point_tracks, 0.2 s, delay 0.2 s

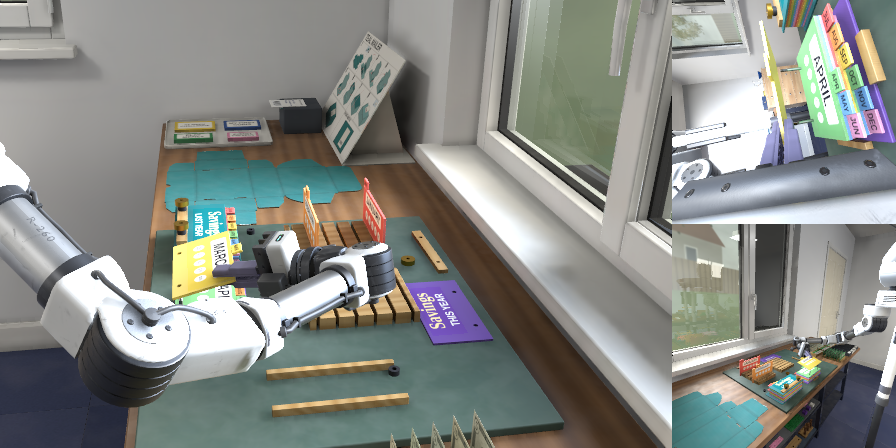R -162 74 1079, -92 6 38, 23 87 43, 4. Base. Camera 627, 2 -92 -40
0: (298.1, 271.5, 1.034)
1: (220.4, 267.2, 1.074)
2: (225.2, 280.9, 1.085)
base: (0.000, 0.000, 0.000)

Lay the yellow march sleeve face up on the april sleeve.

0: (298.5, 275.7, 1.038)
1: (221.5, 272.1, 1.080)
2: (225.6, 283.9, 1.088)
